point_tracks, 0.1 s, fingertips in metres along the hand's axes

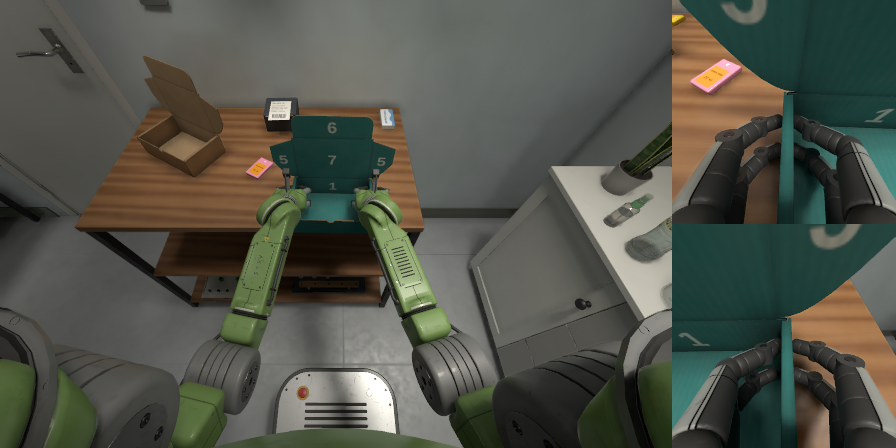R 99 -88 828, 1 -29 96, 100 2 -1, 6, tips 19 -7 146, 18 14 143, -18 14 143, -18 -16 144. L -126 -92 830, -1 -30 95, 100 2 2, 6, tips 18 14 146, 18 -8 146, -18 -7 146, -18 14 146. Base. Head 0 56. Camera 1474, 0 -56 -83
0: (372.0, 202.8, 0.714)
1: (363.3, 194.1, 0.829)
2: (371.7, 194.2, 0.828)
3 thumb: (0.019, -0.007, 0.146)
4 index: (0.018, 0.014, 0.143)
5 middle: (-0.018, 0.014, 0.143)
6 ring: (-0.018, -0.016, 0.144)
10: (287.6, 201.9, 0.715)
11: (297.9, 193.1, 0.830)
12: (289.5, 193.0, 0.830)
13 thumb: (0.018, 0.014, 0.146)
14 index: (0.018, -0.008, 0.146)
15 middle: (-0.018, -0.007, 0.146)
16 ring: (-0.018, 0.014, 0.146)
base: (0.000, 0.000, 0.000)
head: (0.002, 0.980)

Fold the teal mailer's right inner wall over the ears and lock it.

0: (371.4, 208.1, 0.730)
1: (364.6, 198.6, 0.845)
2: (371.0, 198.5, 0.844)
3 thumb: (0.019, -0.002, 0.144)
6 ring: (-0.018, -0.017, 0.144)
10: (287.7, 205.2, 0.722)
11: (296.9, 194.5, 0.835)
12: (290.3, 194.4, 0.835)
13 thumb: (0.018, 0.010, 0.144)
14 index: (0.018, 0.001, 0.142)
15 middle: (-0.018, 0.002, 0.141)
16 ring: (-0.018, 0.005, 0.143)
head: (0.003, 0.980)
